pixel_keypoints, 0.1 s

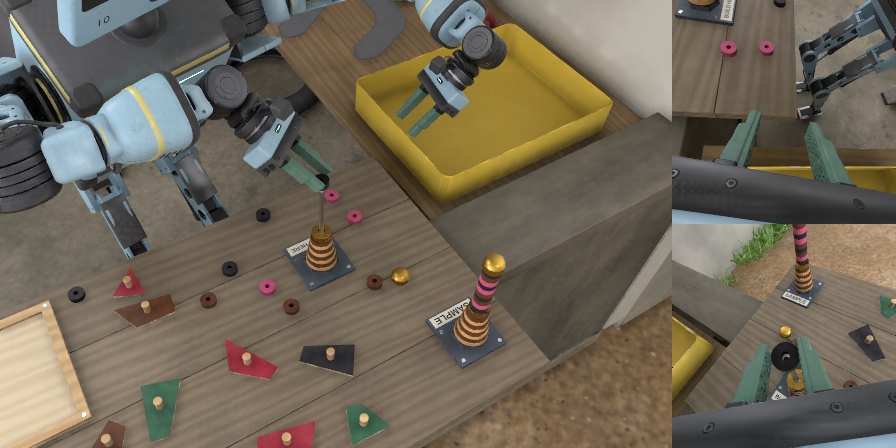R -27 -78 1067, 73 59 35, -30 74 -60, 28. L 151 -213 1350, -67 63 40, -36 -74 57, 48. Base. Camera 1033, 1 -63 -78

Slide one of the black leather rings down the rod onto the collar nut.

R427362505486419502479444508 L613285500 B500500500
